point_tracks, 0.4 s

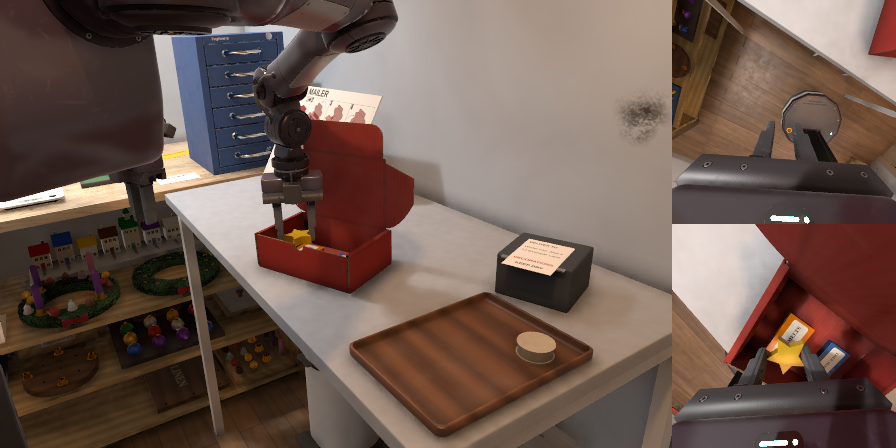R -76 21 1001, 5 93 36, 100 -7 5, 48. L -358 -16 975, 5 93 37, 81 17 -56, 25. Base. Camera 441, -5 -93 -36
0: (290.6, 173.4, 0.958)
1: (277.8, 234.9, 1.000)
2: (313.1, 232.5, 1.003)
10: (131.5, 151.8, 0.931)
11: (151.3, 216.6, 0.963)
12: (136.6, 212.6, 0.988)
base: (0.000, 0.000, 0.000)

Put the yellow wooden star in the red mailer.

0: (291.5, 185.9, 0.967)
1: (274.9, 246.6, 1.008)
2: (317.6, 243.6, 1.012)
10: (131.4, 151.8, 0.931)
11: (151.2, 216.6, 0.963)
12: (136.5, 212.5, 0.988)
